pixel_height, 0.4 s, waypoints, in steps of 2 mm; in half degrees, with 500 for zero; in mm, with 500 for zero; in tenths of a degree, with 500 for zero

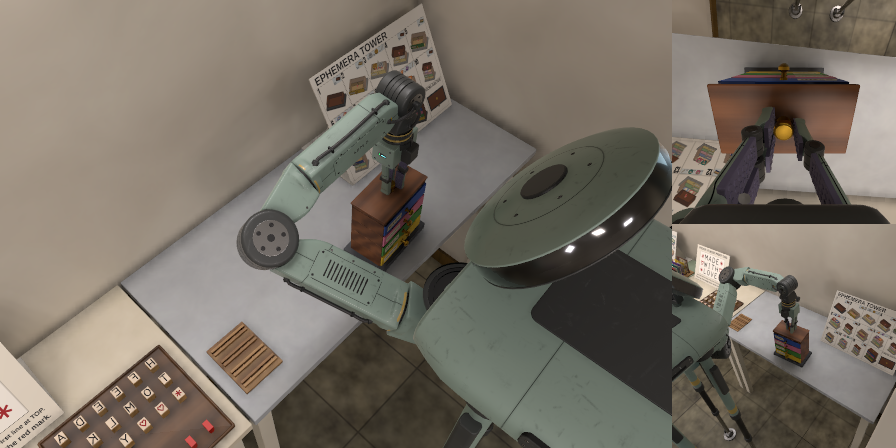R 120 990 839, 0 100 0, -62 0 -78, 20. Base. Camera 2005, 0 81 59, 100 0 0

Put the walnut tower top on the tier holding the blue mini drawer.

R389182507500500500490 B500500500
